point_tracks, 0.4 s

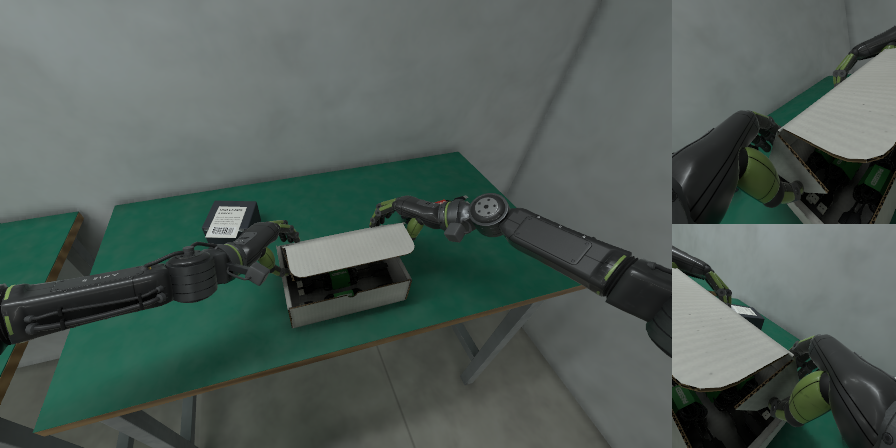R 112 23 701, -50 59 64, -62 -76 21, 44, tips 15 22 124, 21 81 125, 4 79 125, -13 78 122, -27 79 109. L -99 65 654, 43 42 80, -20 91 -37, 57, tips 16 -11 124, 21 -83 125, 4 -84 125, -13 -84 122, -28 -86 109. Base. Head -3 44. Camera 634, 0 -71 -70
0: (420.2, 199.8, 0.624)
1: (393.5, 244.2, 0.694)
2: (375.3, 222.7, 0.707)
3: (0.015, 0.022, 0.124)
4: (0.021, 0.081, 0.125)
5: (0.004, 0.079, 0.125)
6: (-0.013, 0.078, 0.122)
7: (-0.027, 0.079, 0.109)
10: (251.4, 231.2, 0.558)
11: (283.3, 271.4, 0.639)
12: (292.5, 236.9, 0.668)
13: (0.016, -0.011, 0.124)
14: (0.021, -0.083, 0.125)
15: (0.004, -0.084, 0.125)
16: (-0.013, -0.084, 0.122)
17: (-0.028, -0.086, 0.109)
base: (0.000, 0.000, 0.000)
head: (-0.051, 0.774)

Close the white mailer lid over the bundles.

0: (419.9, 200.1, 0.624)
1: (392.8, 243.9, 0.694)
2: (375.6, 223.8, 0.707)
3: (0.016, 0.019, 0.124)
4: (0.021, 0.074, 0.125)
5: (0.004, 0.076, 0.125)
6: (-0.013, 0.072, 0.122)
7: (-0.027, 0.074, 0.109)
10: (229.9, 219.1, 0.502)
11: (267.0, 263.7, 0.588)
12: (275.0, 224.0, 0.618)
13: (0.016, -0.008, 0.124)
14: (0.021, -0.085, 0.125)
15: (0.004, -0.086, 0.125)
16: (-0.013, -0.087, 0.122)
17: (-0.027, -0.089, 0.109)
